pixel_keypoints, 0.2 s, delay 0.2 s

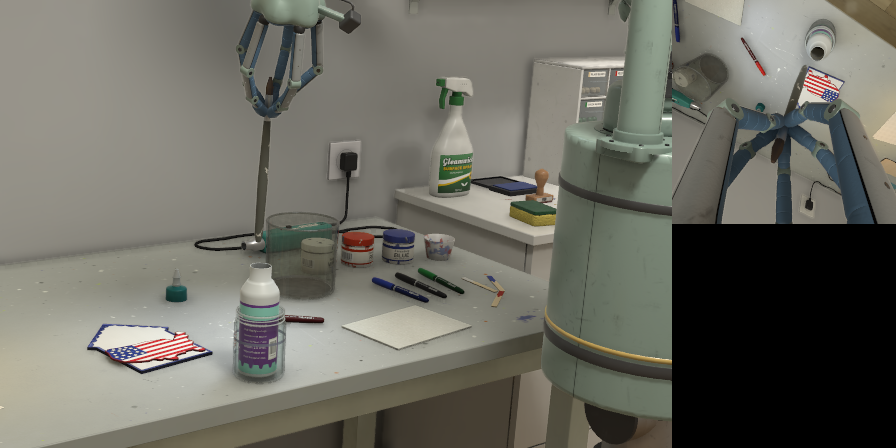R -91 -160 1480, -20 81 55, -97 -9 -23, 6, tips 0 -8 192, 9 -3 191, 6 8 192, -6 9 190, -9 -3 191. Camera 602, 5 -97 -25

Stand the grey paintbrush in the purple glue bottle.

R444215495438337494423335495t500510496i492503497m494488494r505496498l508501497
